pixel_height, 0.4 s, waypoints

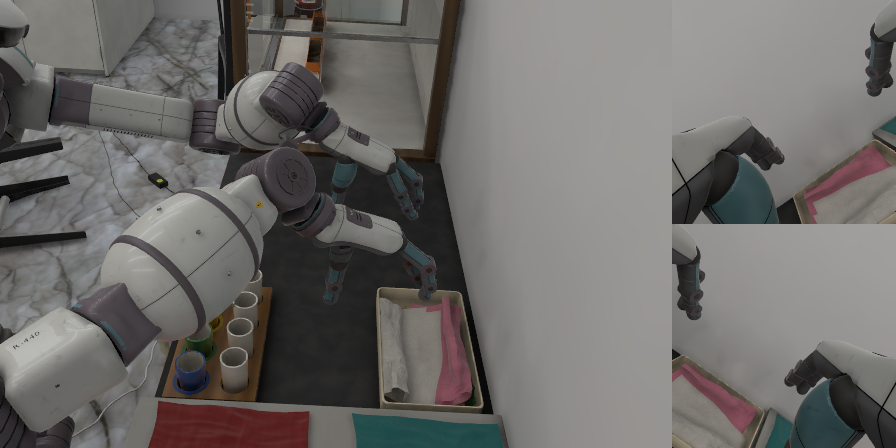R 95 654 746, 18 98 0, 98 -18 4, 119, tips 21 -13 152, 30 128 154, 6 129 154. L 101 654 957, 18 98 -2, -98 18 8, 119, tips 21 13 152, 30 -125 155, 6 -129 154. Base. Camera 927, 3 58 81, 100 -5 0

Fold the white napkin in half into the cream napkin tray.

R347258344500502497500t500499500i500502500m500501500 L349174344500499498500t500501500i500496498m500499500 B500500500
